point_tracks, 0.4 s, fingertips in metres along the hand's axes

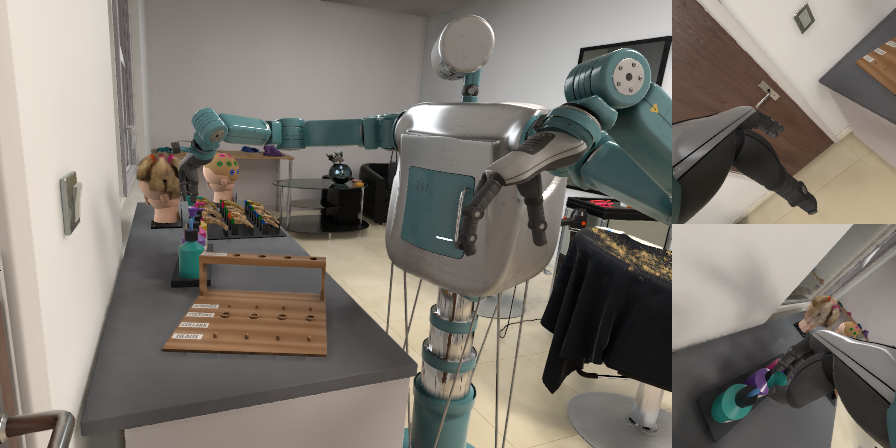R -394 -74 1189, -6 96 27, -60 -25 76, 17, tips 14 30 124, 24 62 126, 6 63 125. L 211 19 551, -6 97 24, 93 -3 36, 96, tips 15 12 123, 21 -106 124, 4 -106 125. Base. Camera 476, 6 -97 -24
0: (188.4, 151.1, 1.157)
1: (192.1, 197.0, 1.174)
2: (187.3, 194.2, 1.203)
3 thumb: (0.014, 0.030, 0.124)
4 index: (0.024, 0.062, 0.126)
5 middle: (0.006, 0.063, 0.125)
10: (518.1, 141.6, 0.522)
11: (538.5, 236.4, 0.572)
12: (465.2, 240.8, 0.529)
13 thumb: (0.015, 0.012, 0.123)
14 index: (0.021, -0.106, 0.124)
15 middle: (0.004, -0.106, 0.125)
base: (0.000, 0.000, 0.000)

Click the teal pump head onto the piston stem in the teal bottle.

0: (188.5, 152.6, 1.157)
1: (191.1, 197.9, 1.181)
2: (188.4, 196.2, 1.197)
3 thumb: (0.016, 0.043, 0.121)
4 index: (0.022, 0.053, 0.123)
5 middle: (0.006, 0.058, 0.124)
10: (518.0, 141.5, 0.522)
11: (538.4, 236.3, 0.571)
12: (465.1, 240.8, 0.529)
